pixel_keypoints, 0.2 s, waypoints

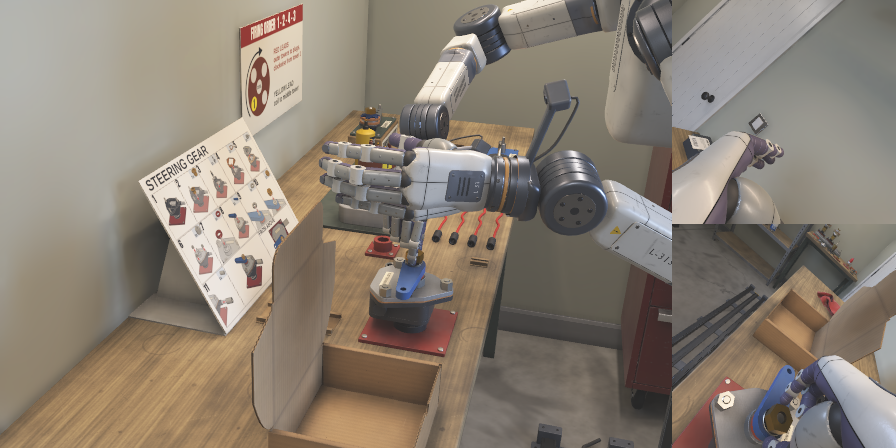R 135 47 1357, -2 92 40, -27 38 -88, 22, tips 15 21 124, 15 73 125, 6 43 73, -10 40 65, -21 39 59. L 34 -84 876, -76 -30 58, 64 -20 74, 96, tips 15 12 123, 21 -106 124, 4 -106 125, -13 -107 122, -28 -104 102. Base. Camera 725, 2 -92 -39

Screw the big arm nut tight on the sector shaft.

R581442499576532498578546500t500500500i500500500m500500500r500500501l500500500 L622427500 B500500500
